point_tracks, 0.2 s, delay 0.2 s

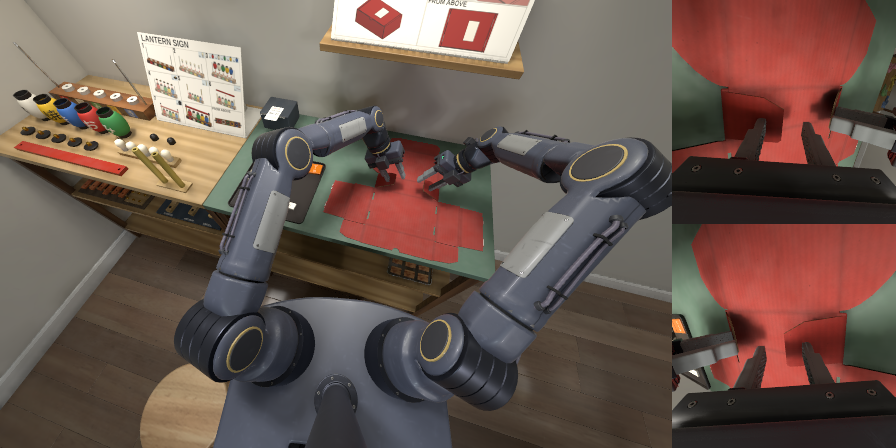R 302 -136 793, -50 30 82, 82 47 33, 44. L 199 -162 807, 50 55 67, 82 -6 -57, 44. Base. Head 5 60. Camera 671, 0 -50 -87
0: (459.0, 164.1, 0.695)
1: (418.9, 176.9, 0.782)
2: (432.3, 187.0, 0.803)
10: (380.5, 148.4, 0.727)
11: (403.1, 173.5, 0.789)
12: (384.9, 176.8, 0.826)
base: (0.000, 0.000, 0.000)
head: (0.086, 1.046)

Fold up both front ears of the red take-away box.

0: (473.6, 156.1, 0.627)
1: (433.2, 176.9, 0.727)
2: (451.0, 185.5, 0.735)
10: (378.4, 137.6, 0.662)
11: (394.6, 168.7, 0.743)
12: (374.5, 169.0, 0.769)
